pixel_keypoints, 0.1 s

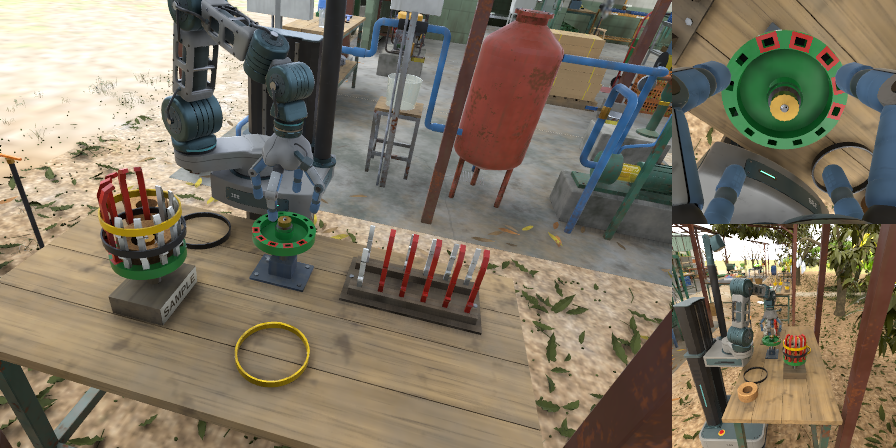R -114 -56 942, -10 83 55, -95 -25 19, 115, tips 0 -68 158, 67 0 158, 0 66 158, -66 0 158. Base. Camera 714, 10 -82 -56

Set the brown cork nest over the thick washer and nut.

R451378487484464486416439491t500487500i515500499m500514500r485500499 B500500500
